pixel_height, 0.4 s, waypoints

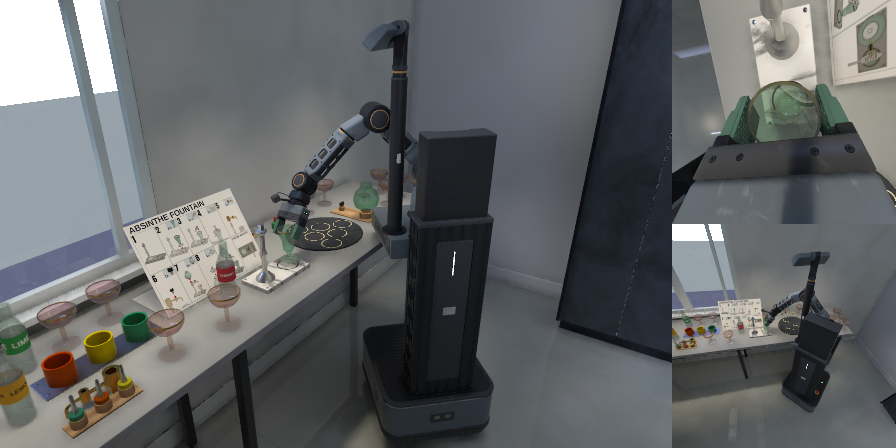R -185 675 1462, -34 79 -50, -82 1 57, 71. Base. Camera 811, -1 40 92, 100 2 0

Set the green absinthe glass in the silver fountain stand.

R284238122501500500498 B500500500
